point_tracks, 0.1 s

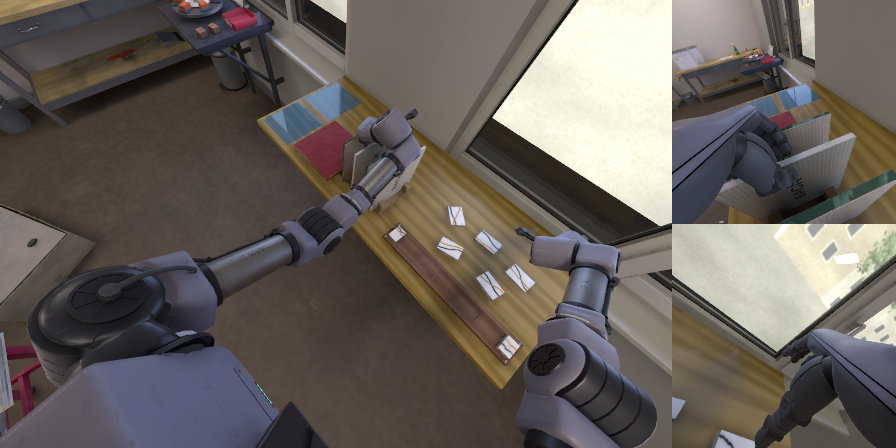R 652 81 676, 36 40 84, 85 -51 -12, 96, tips 15 -12 123, 26 105 124, 5 106 125, -16 106 122, -40 102 103. L 142 -287 768, 31 17 94, 62 71 -33, 23, tips 15 -28 124, 22 -65 125, 5 -66 125, -11 -40 66, -27 -37 60. Base. Camera 797, 0 -42 -91
0: (572.4, 235.6, 0.575)
1: (532.8, 259.3, 0.683)
2: (569.9, 240.2, 0.669)
3: (0.015, -0.012, 0.123)
4: (0.026, 0.105, 0.124)
5: (0.005, 0.106, 0.125)
6: (-0.016, 0.106, 0.122)
7: (-0.040, 0.102, 0.103)
10: (371.0, 117.7, 0.655)
11: (380.8, 142.8, 0.760)
12: (372.3, 135.5, 0.775)
13: (0.015, -0.028, 0.124)
14: (0.022, -0.065, 0.125)
15: (0.005, -0.066, 0.125)
16: (-0.011, -0.040, 0.066)
17: (-0.027, -0.037, 0.060)
base: (0.000, 0.000, 0.000)

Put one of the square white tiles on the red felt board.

0: (572.5, 235.6, 0.575)
1: (532.8, 259.2, 0.683)
2: (569.9, 240.2, 0.669)
10: (370.4, 121.3, 0.667)
11: (379.5, 144.9, 0.773)
12: (372.3, 138.7, 0.785)
13: (0.015, -0.031, 0.124)
14: (0.022, -0.060, 0.125)
15: (0.005, -0.062, 0.125)
17: (-0.027, -0.037, 0.059)
